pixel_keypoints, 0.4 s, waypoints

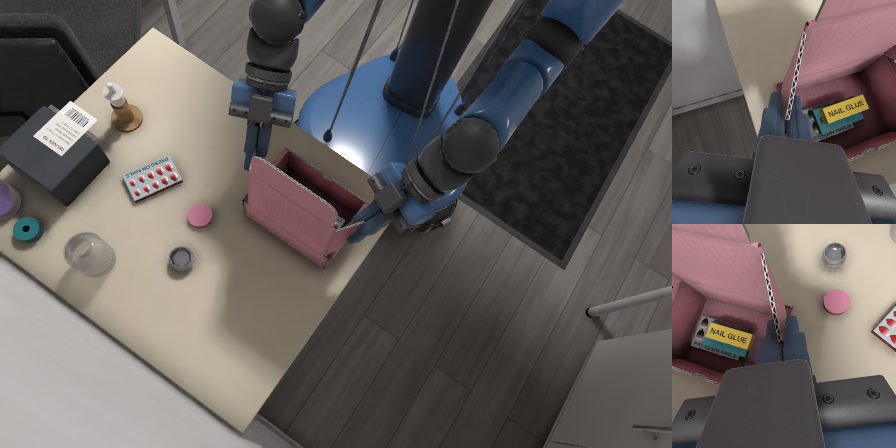R -132 -100 839, -21 89 41, -98 -19 -9, 6. L 30 13 821, -70 54 46, -48 -84 25, 6. Base. Camera 898, 12 -31 -94

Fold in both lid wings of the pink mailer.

R458307531434413510422405513 L564416540510491513519505517 B500500500
